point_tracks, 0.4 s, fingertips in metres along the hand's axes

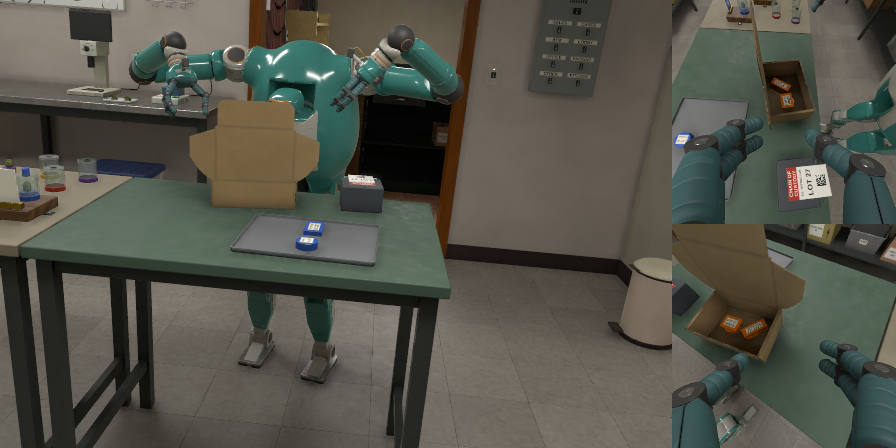R -429 -331 1748, 27 92 -28, -87 10 -49, 78, tips 0 -48 145, 12 47 147, -12 47 147. L 10 -334 1646, -69 66 29, 10 -32 94, 45, tips 0 31 146, 12 -30 147, -12 -31 147. Base. Camera 1334, 7 -95 -32
0: (180.1, 74.5, 1.782)
1: (204.4, 109.4, 1.772)
2: (171.3, 109.7, 1.724)
3 thumb: (0.000, -0.048, 0.145)
4 index: (0.012, 0.047, 0.147)
5 middle: (-0.012, 0.047, 0.147)
10: (369.4, 69.6, 1.611)
11: (339.5, 100.2, 1.677)
12: (337.4, 103.1, 1.616)
13 thumb: (0.000, 0.031, 0.146)
14 index: (0.012, -0.030, 0.147)
15 middle: (-0.012, -0.031, 0.147)
base: (0.000, 0.000, 0.000)

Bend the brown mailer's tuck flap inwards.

0: (179.8, 74.8, 1.781)
1: (204.2, 109.7, 1.772)
2: (171.0, 110.0, 1.724)
10: (369.1, 69.7, 1.610)
11: (339.3, 100.4, 1.676)
12: (337.1, 103.4, 1.615)
base: (-0.001, -0.068, 0.145)
